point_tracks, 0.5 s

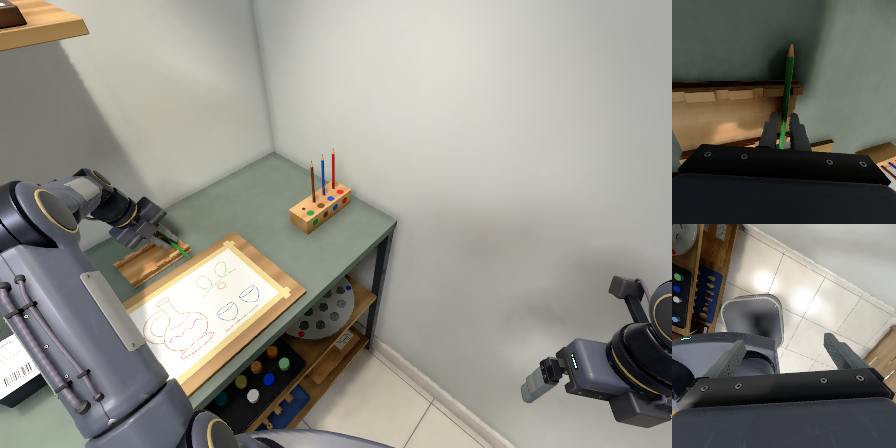R 320 236 417, 0 71 71, 98 14 -14, 110. L -426 44 806, 30 49 82, 59 -77 24, 15. Base. Camera 627, 0 -71 -71
0: (638.5, 366.2, 0.332)
1: (524.4, 390.4, 0.426)
2: (631.6, 412.6, 0.408)
10: (128.8, 216.3, 0.707)
11: (173.1, 234.7, 0.810)
12: (163.2, 245.5, 0.801)
base: (0.000, 0.000, 0.000)

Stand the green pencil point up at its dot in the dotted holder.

0: (638.9, 366.6, 0.332)
1: (524.6, 390.6, 0.426)
2: (631.7, 412.8, 0.407)
10: (129.6, 216.5, 0.709)
11: (173.0, 235.6, 0.810)
12: (164.6, 244.9, 0.803)
